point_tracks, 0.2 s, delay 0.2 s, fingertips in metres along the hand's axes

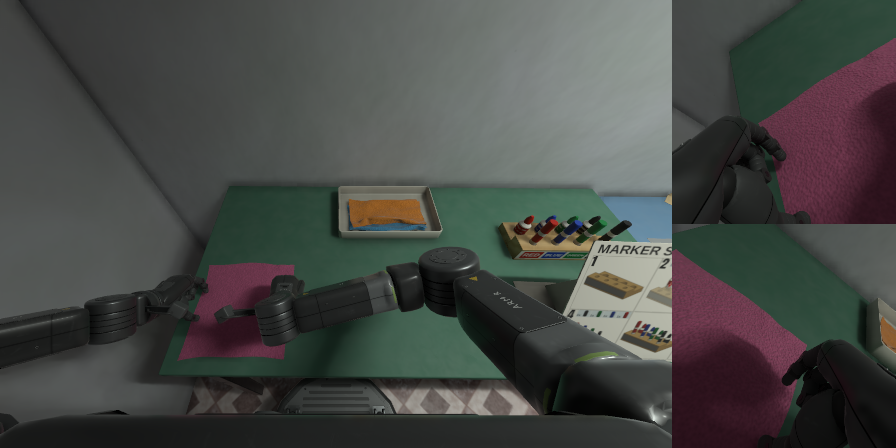R -136 204 663, -8 63 77, -5 -78 63, 37, tips 15 11 125, 15 83 125, 7 43 74, -10 40 66, -22 39 59. L -348 202 663, 13 62 77, 0 78 -63, 37, tips 15 -11 124, 16 -83 126, 7 -43 74, -10 -40 66, -22 -39 60. Base. Head 0 52. Camera 678, 0 -62 -79
0: (277.7, 281.5, 0.571)
1: (280.9, 313.8, 0.646)
2: (282.6, 292.3, 0.681)
3 thumb: (0.015, 0.011, 0.125)
4 index: (0.015, 0.083, 0.125)
5 middle: (0.007, 0.043, 0.074)
6 ring: (-0.010, 0.040, 0.066)
7 little: (-0.022, 0.039, 0.059)
10: (169.7, 280.6, 0.571)
11: (195.2, 313.0, 0.645)
12: (202.6, 291.3, 0.681)
13 thumb: (0.015, -0.011, 0.124)
14 index: (0.016, -0.083, 0.126)
15 middle: (0.007, -0.043, 0.074)
16 ring: (-0.010, -0.040, 0.066)
17 little: (-0.022, -0.039, 0.060)
base: (0.000, 0.000, 0.000)
head: (0.001, 0.907)

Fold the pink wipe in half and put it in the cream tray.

0: (278.4, 283.0, 0.577)
1: (281.5, 314.9, 0.652)
2: (283.2, 293.4, 0.688)
5 middle: (0.006, 0.043, 0.074)
7 little: (-0.021, 0.039, 0.060)
10: (171.5, 282.3, 0.577)
11: (196.6, 314.3, 0.651)
12: (203.9, 292.7, 0.687)
15 middle: (0.007, -0.043, 0.073)
17 little: (-0.021, -0.039, 0.060)
